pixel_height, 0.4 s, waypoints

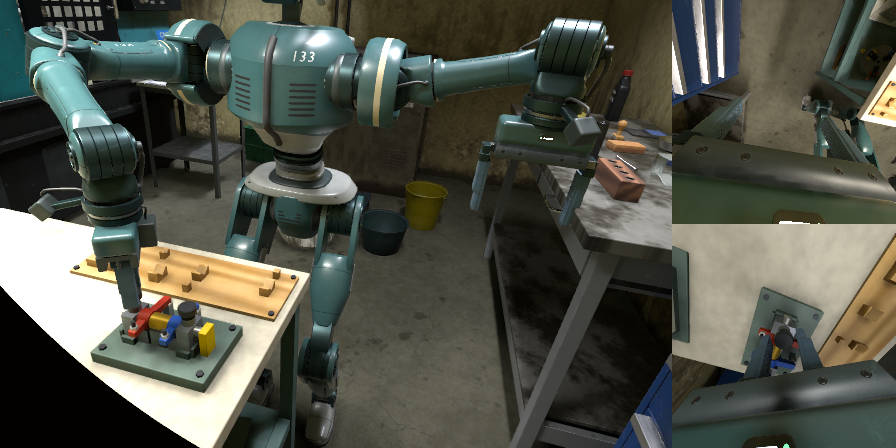R -268 388 483, 0 100 0, -34 0 94, 33. L 277 237 526, 0 100 0, -97 0 26, 110. Base. Camera 488, 3 47 88, 100 -7 0

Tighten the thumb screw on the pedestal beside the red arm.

R131289101500412500480 L519207252 B500500501
